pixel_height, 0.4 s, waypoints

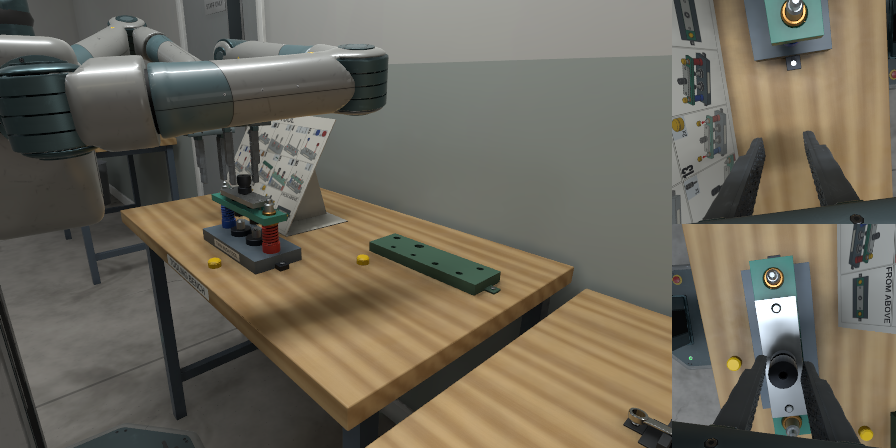R -212 222 959, 0 100 0, 91 0 41, 40. L -342 266 1163, 0 100 0, -77 0 -63, 45. Base. Camera 399, 0 33 94, 100 0 0

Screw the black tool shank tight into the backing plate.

R243177177500499500460 L213176133 B500500500
